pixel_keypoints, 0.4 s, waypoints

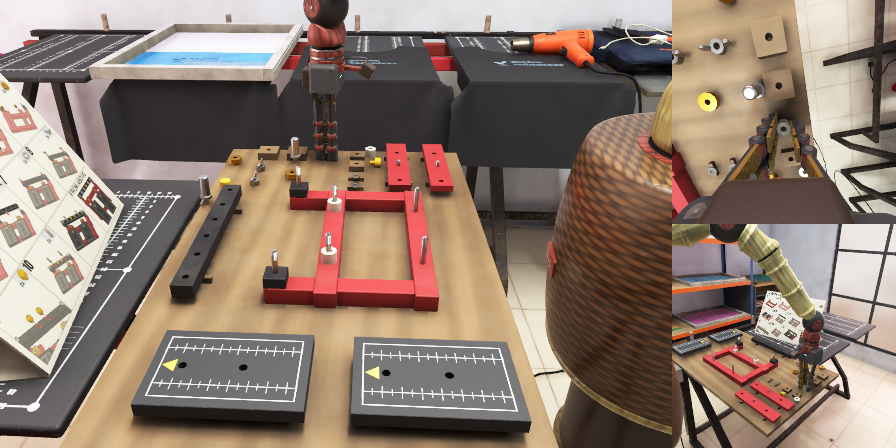R -16 -155 1127, 1 87 49, 21 -48 85, 19. Camera 461, -1 -87 -50

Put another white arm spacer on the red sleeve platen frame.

R490256471489350474493342470
